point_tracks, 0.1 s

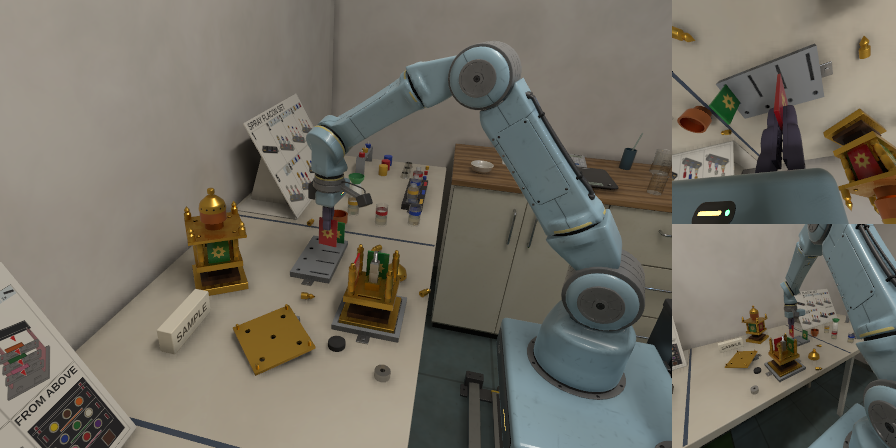R -18 -1 1014, -4 88 47, -38 42 -82, 3. Base. Camera 590, 3 -89 -46
0: (328.5, 172.7, 0.958)
1: (328.8, 220.4, 1.024)
2: (324.9, 224.6, 1.005)
base: (0.000, 0.000, 0.000)

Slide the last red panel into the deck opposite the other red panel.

0: (333.8, 152.4, 0.923)
1: (334.6, 203.9, 0.986)
2: (329.2, 207.0, 0.971)
